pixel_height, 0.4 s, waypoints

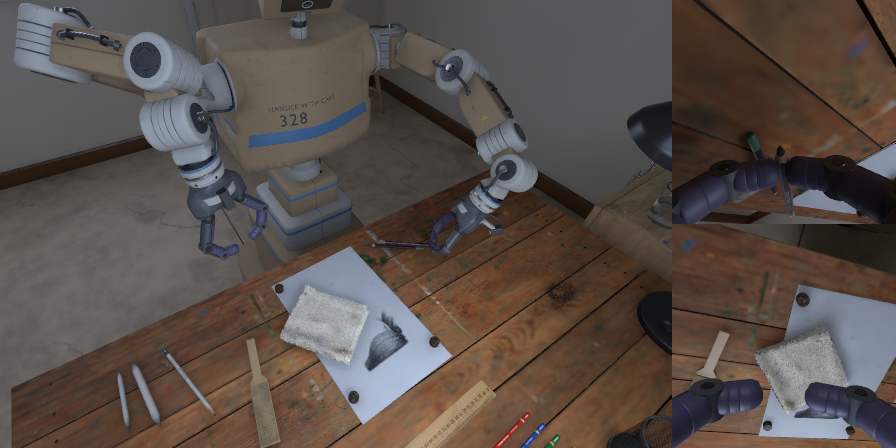R -153 480 423, 24 97 -7, 70 -13 70, 23, tips 0 -20 130, 0 20 131. L 221 627 553, -54 84 -6, -15 -17 -97, 3, tips 0 9 130, 0 -10 129. Camera 663, 1 71 70, 100 -1 0

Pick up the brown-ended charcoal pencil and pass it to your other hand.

R245244183500500500501t500500500i500500500 L433238059500500500497t500497498i500505497
